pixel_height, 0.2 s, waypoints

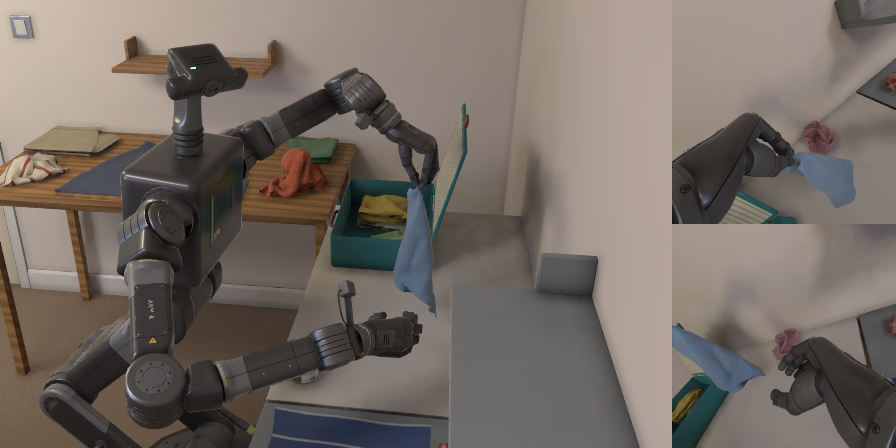R 113 800 1215, 10 33 94, 99 3 -12, 30, tips 15 24 124, 21 69 125, 4 69 125, -13 70 122, -27 71 109. L 181 602 1437, 14 99 -4, -95 14 27, 0, tips 15 -40 125, 22 -51 126, 8 -50 126, -13 -47 121, -28 -49 109. Base. Camera 951, 0 44 90, 100 0 0

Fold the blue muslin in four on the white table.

R399313153502488503501t500501500i500499500m500500500r500499501l500500500 L413181351501533502500t505458476i496524488m497512494r500500500l500500500 B500500500
